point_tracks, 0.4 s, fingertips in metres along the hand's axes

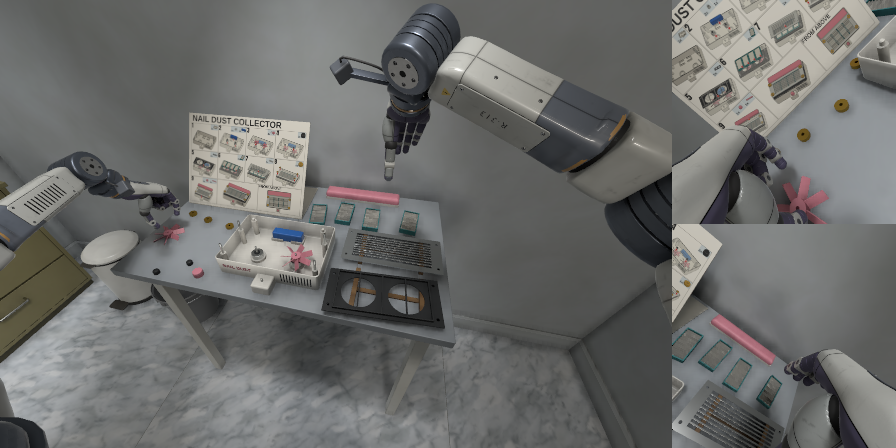R 111 -128 520, 0 76 65, 23 -63 74, 96, tips 15 -12 123, 21 106 124, 4 106 125, -13 107 122, -28 104 102. L -485 -18 740, 1 77 64, -42 59 -69, 32, tips 15 -15 124, 15 -79 126, 6 -44 74, -10 -40 66, -21 -39 60. Base. Head 13 40. Camera 540, 0 -76 -65
0: (399.7, 94.6, 0.443)
1: (387.8, 173.3, 0.477)
2: (391.9, 147.3, 0.563)
3 thumb: (0.015, -0.012, 0.123)
4 index: (0.021, 0.106, 0.124)
5 middle: (0.004, 0.106, 0.125)
6 ring: (-0.013, 0.107, 0.122)
7 little: (-0.028, 0.104, 0.102)
10: (145.3, 180.3, 0.663)
11: (157.3, 222.2, 0.722)
12: (173.2, 211.8, 0.758)
13 thumb: (0.015, -0.015, 0.124)
14 index: (0.015, -0.079, 0.126)
15 middle: (0.006, -0.044, 0.074)
16 ring: (-0.010, -0.040, 0.066)
17 little: (-0.021, -0.039, 0.060)
base: (0.000, 0.000, 0.000)
head: (0.230, 0.705)

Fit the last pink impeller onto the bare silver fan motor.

0: (399.7, 94.4, 0.443)
1: (387.8, 173.2, 0.477)
2: (391.9, 147.2, 0.563)
10: (143.5, 189.2, 0.681)
11: (155.2, 229.4, 0.740)
12: (170.6, 218.7, 0.777)
14 index: (0.014, -0.079, 0.126)
15 middle: (0.007, -0.044, 0.074)
